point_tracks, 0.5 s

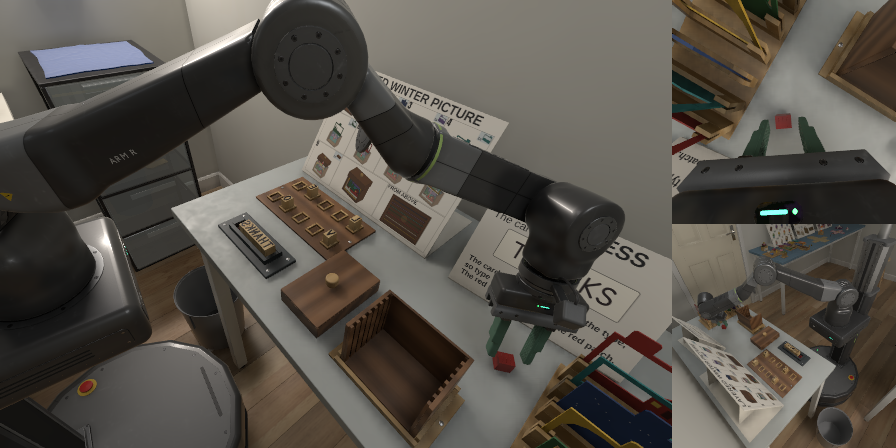R 266 194 507, -12 89 45, -98 -19 12, 41. Base. Camera 1286, 6 -75 -66
0: (539.7, 286.8, 0.453)
1: (529.5, 354.0, 0.503)
2: (488.4, 344.8, 0.510)
base: (0.000, 0.000, 0.000)

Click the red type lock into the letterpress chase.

0: (535.4, 293.3, 0.462)
1: (525.8, 358.6, 0.513)
2: (485.5, 349.7, 0.519)
